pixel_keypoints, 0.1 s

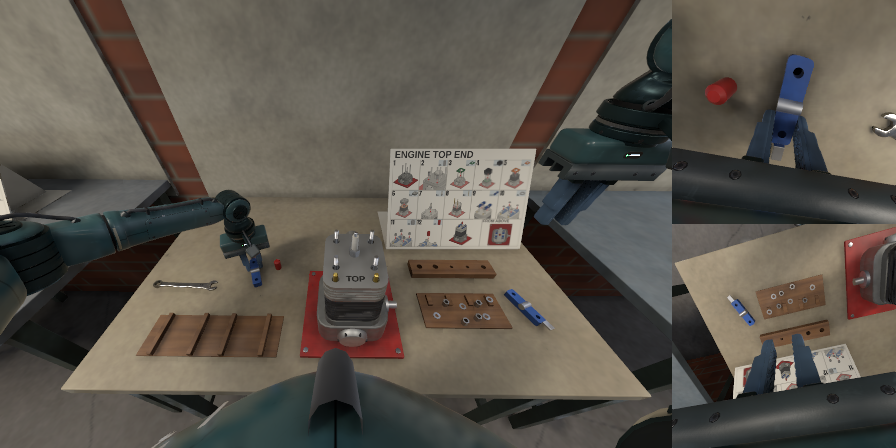R 332 -13 340, -1 75 66, -100 -2 1, 20. L -235 117 643, 0 76 65, -93 24 -28, 22. Base. Head 0 41. Camera 528, 0 -75 -66

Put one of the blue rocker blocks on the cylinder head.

R784366500729486500703485500 L405502467412551477420549466
